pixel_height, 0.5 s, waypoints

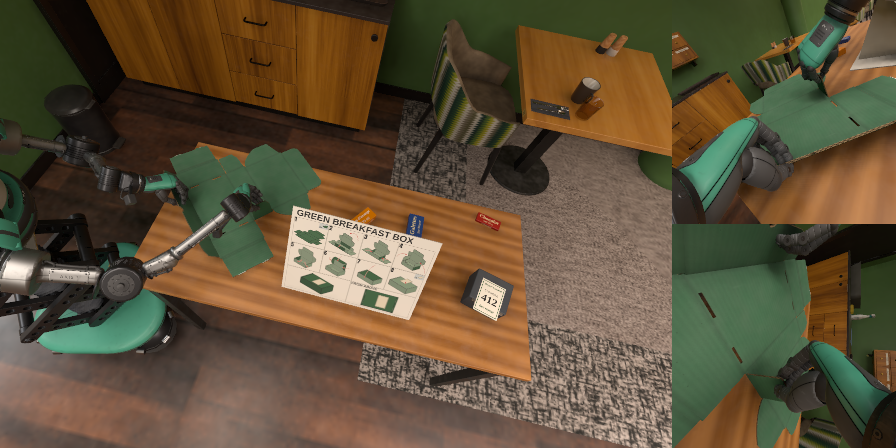R -189 996 606, 49 83 26, -64 14 75, 0, tips 15 39 123, 21 51 125, 4 50 124, -12 45 120, -28 49 109. L -436 1005 617, 30 95 -9, -77 18 -61, 0, tips 14 -36 123, 20 -48 123, 5 -52 124, -13 -54 121, -28 -53 110. Base. Camera 1065, 8 87 48, 100 -9 0

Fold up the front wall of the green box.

R253203070500494500501t501526488i498483492m501491496r500500500l500500500 L179202060498494501500t505475489i501503499m500507496r501506498l500501499 B500500500
